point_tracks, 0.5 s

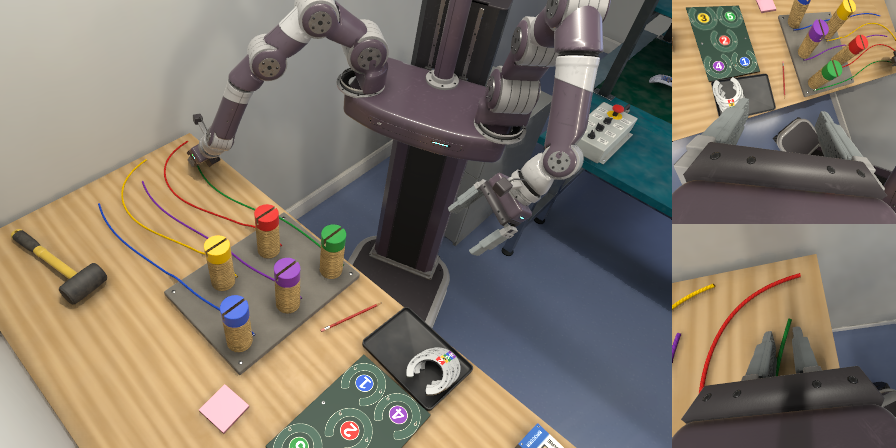R -430 -201 1642, -51 16 85, 68 -52 51, 26. L 266 9 1080, -65 56 52, -30 -81 50, 94. Base. Camera 1941, 5 -66 -75
0: (207.8, 147.2, 1.541)
1: (189.8, 161.4, 1.631)
2: (202.0, 154.5, 1.654)
10: (514.4, 192.8, 1.018)
11: (454.3, 205.2, 1.109)
12: (477.9, 250.9, 1.052)
base: (0.000, 0.000, 0.000)

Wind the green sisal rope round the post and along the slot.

0: (207.6, 146.8, 1.540)
1: (193.0, 159.1, 1.637)
2: (198.3, 156.1, 1.647)
10: (514.4, 192.7, 1.018)
11: (454.3, 205.1, 1.109)
12: (477.9, 250.9, 1.052)
